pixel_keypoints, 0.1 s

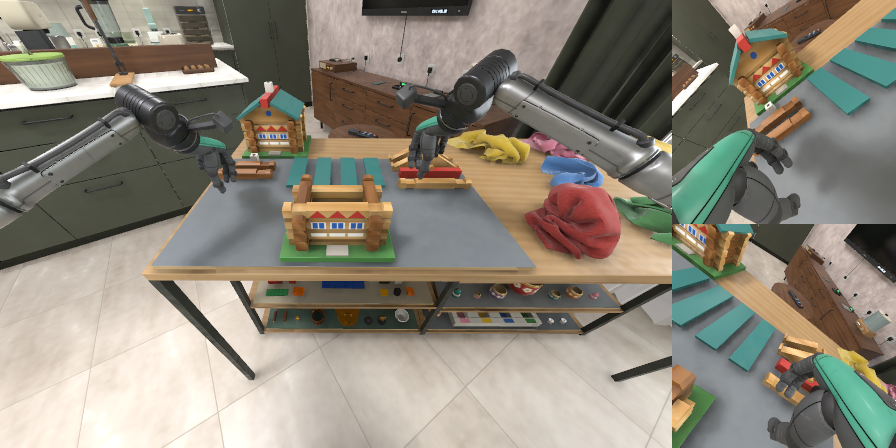R 192 -131 526, -2 73 68, 1 -68 73, 32, tips 15 23 124, 23 71 126, 6 70 125, -10 40 66, -22 39 60. L -274 -103 555, 1 74 67, 0 67 -74, 32, tips 14 -23 124, 24 -71 126, 6 -70 125, -10 -40 66, -21 -39 60. Base. Head 0 29. Camera 377, 0 -73 -68

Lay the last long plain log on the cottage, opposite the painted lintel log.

R609336573596421561590403566t500499500i500500500m500500500r500500500l501500499 L370364500385446495394428505t500500500i500500500m500500500r500500500l500500500 B500500500 E499500
